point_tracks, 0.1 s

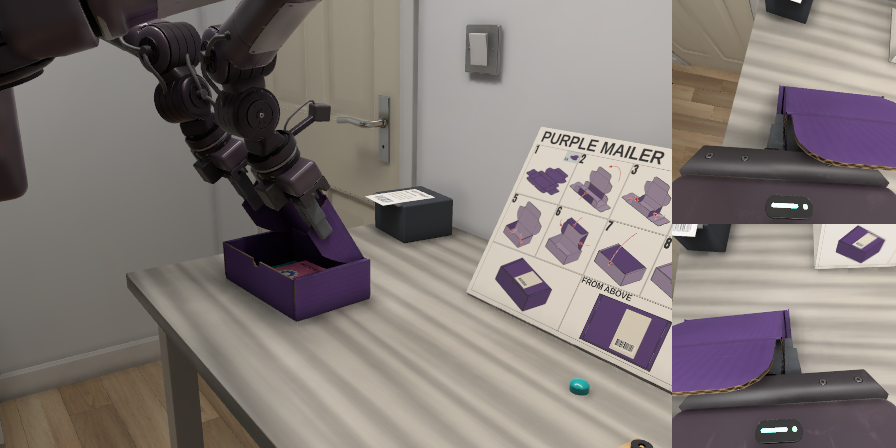R -22 5 1003, 44 72 54, 58 24 -78, 2. L -136 -38 1153, 44 71 55, 60 22 -77, 2. Base. Camera 1269, -2 -96 -30
0: (279.3, 163.2, 0.938)
1: (315.3, 225.0, 1.012)
2: (323.9, 228.7, 0.995)
10: (213.9, 143.5, 1.088)
11: (256.2, 201.0, 1.145)
12: (249.4, 198.5, 1.162)
base: (0.000, 0.000, 0.000)

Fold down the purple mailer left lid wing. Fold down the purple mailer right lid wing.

0: (265.5, 182.7, 0.932)
1: (311.3, 234.8, 1.010)
2: (319.1, 238.3, 0.994)
10: (201.6, 160.6, 1.082)
11: (252.2, 209.3, 1.145)
12: (246.1, 206.9, 1.160)
